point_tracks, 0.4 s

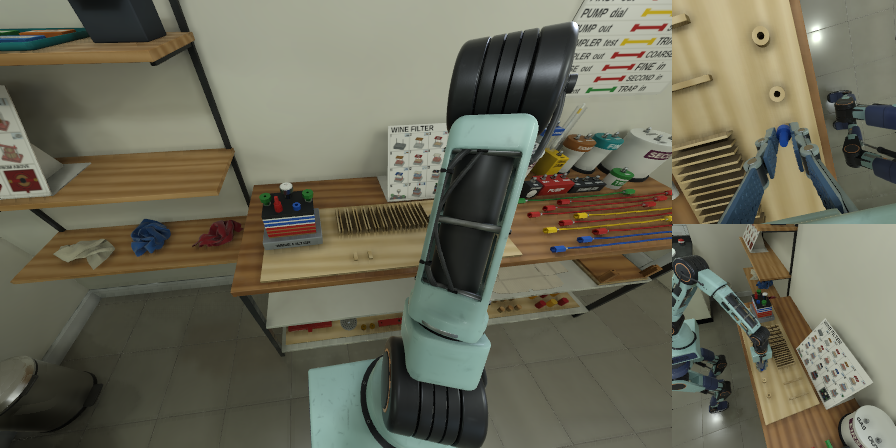R 360 36 728, 0 69 73, 12 72 -68, 20. Base. Camera 638, 0 -69 -73
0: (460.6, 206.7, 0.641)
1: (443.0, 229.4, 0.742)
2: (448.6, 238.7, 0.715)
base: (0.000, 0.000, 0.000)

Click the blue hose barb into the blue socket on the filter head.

0: (431.5, 192.2, 0.616)
1: (418.4, 220.1, 0.710)
2: (420.9, 224.7, 0.696)
